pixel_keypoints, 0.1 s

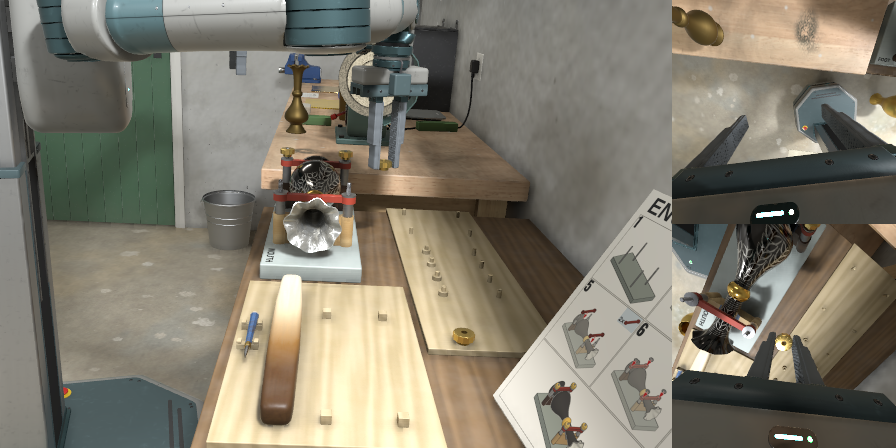R 86 -113 1133, -5 94 33, 90 -10 42, 29. L -248 -396 1586, -6 94 33, 27 33 -91, 128. Base. Camera 1237, 5 -94 -33

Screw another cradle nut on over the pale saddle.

R533301478525404482533402475 B500500500
